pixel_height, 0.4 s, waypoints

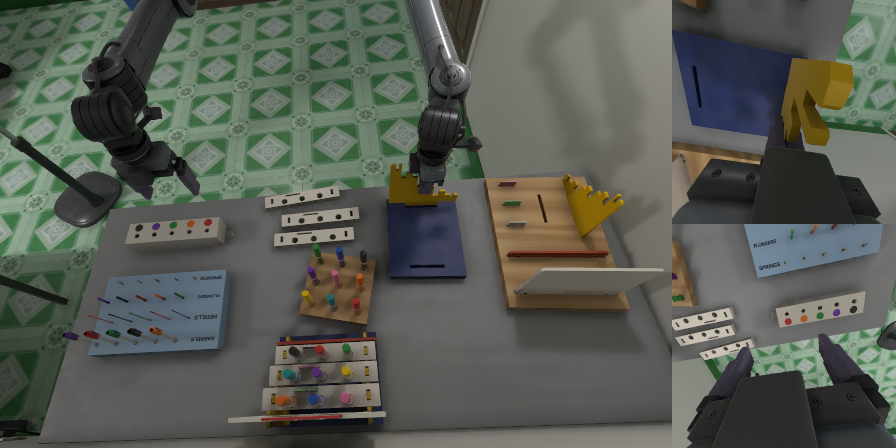R -408 584 411, 0 100 0, -100 0 -3, 94. L 147 725 475, 0 100 0, 2 0 100, 6. Base. Camera 838, -9 88 47, 100 10 0

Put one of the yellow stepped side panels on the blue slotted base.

L424188104500500501494 B500500500
